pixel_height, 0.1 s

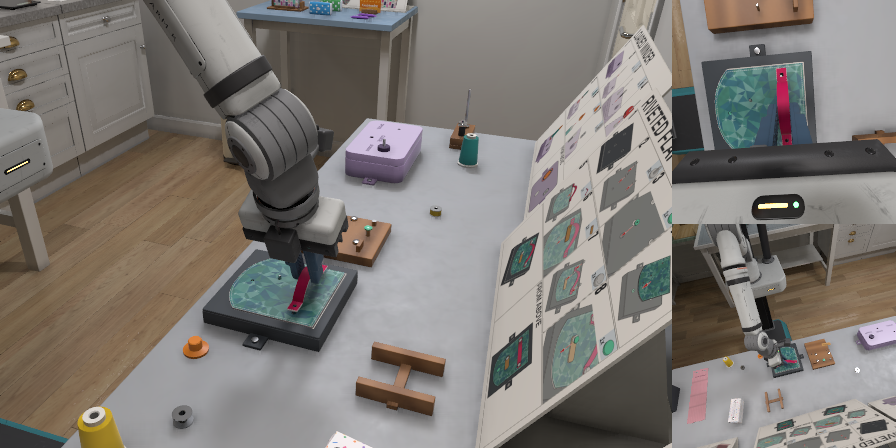R -29 409 606, 13 93 35, 94 0 -34, 14. Camera 472, 1 49 87, 100 -2 0

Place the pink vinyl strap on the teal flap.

R306270060500500500496
